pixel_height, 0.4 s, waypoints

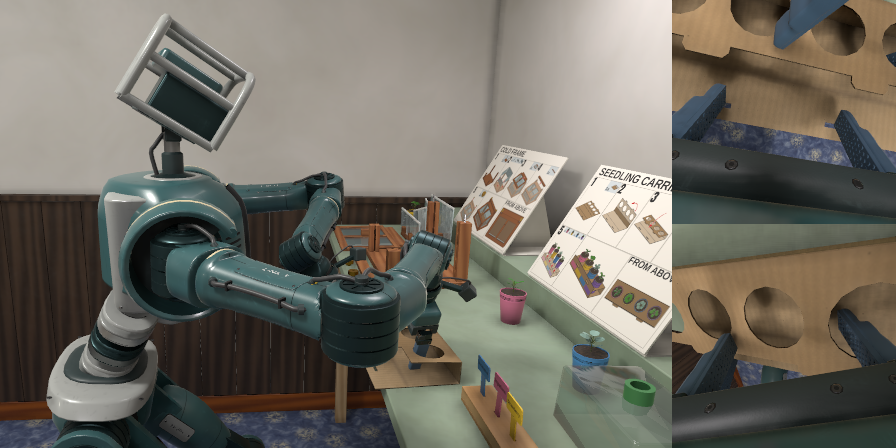R 139 423 905, -9 91 39, 22 40 -89, 102. L 68 427 933, 61 79 10, 16 0 -99, 110. Base. Camera 459, 1 22 97, 100 -2 0

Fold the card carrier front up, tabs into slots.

R405345022502500501502 L357331027499500504500
